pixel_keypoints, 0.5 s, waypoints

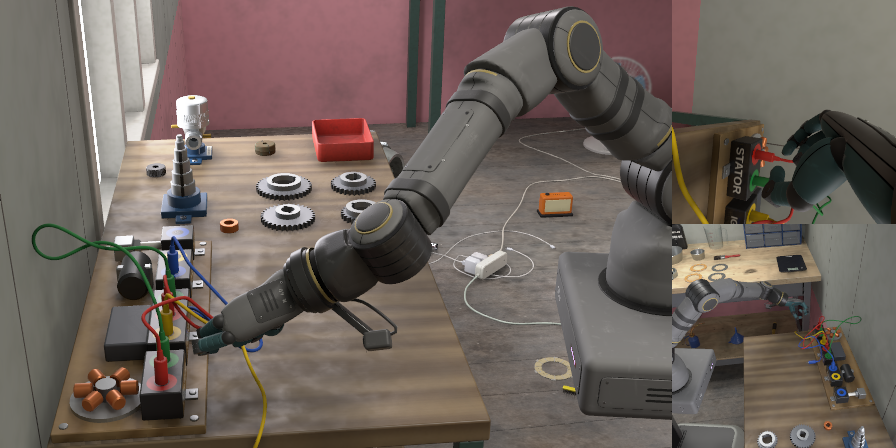R -117 125 1012, -47 43 77, -80 15 -58, 8, tips 14 25 90, 15 54 91, 5 36 62. Camera 645, 0 -90 -43

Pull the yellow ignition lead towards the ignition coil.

R432602500424701493405704503t500505498i500496499m500500499
